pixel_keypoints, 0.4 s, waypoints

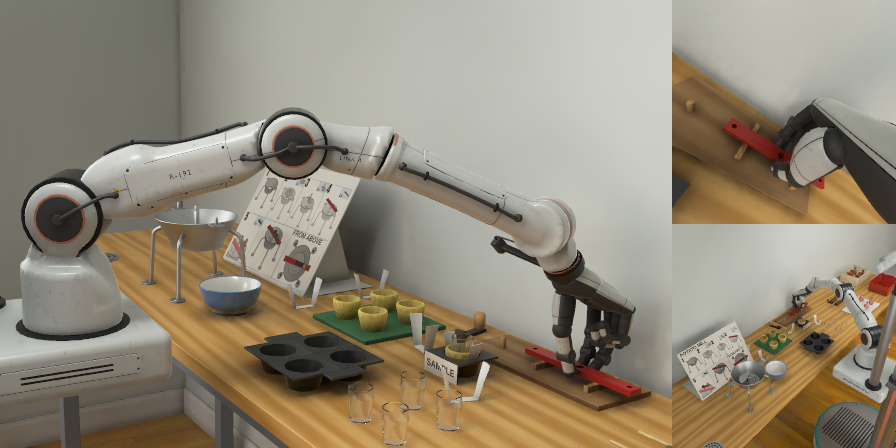R 421 239 1546, -2 98 20, 84 -9 53, 24, tips 21 42 177, 34 87 178, 9 88 178, -14 57 94, -30 55 85. Base. Camera 576, 2 -98 -20

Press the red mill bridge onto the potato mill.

R748595498737697501748693495t502521494i499492497m499490497r500500495l501501495 B500500500
